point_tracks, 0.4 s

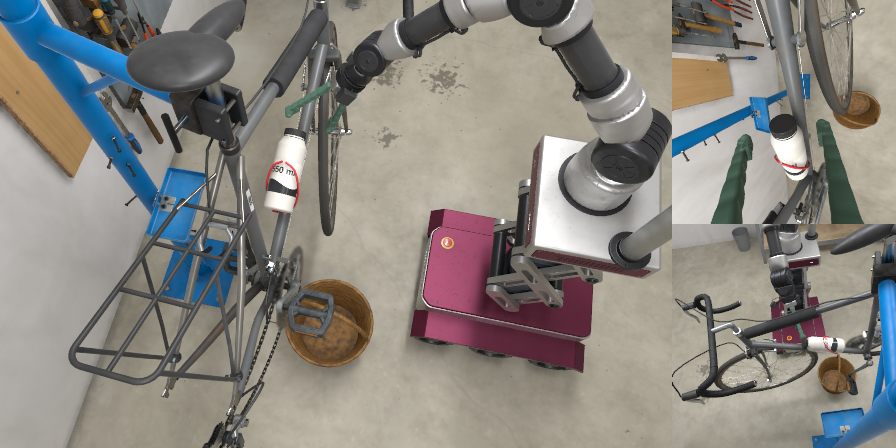R -62 -249 1316, -55 37 74, 83 24 50, 96. Camera 2229, -1 -37 -93
0: (336.8, 90.7, 1.227)
1: (287.6, 110.2, 1.287)
2: (329.3, 126.5, 1.345)

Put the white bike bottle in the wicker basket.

0: (334.8, 91.7, 1.225)
1: (286.2, 114.1, 1.284)
2: (328.4, 128.4, 1.342)
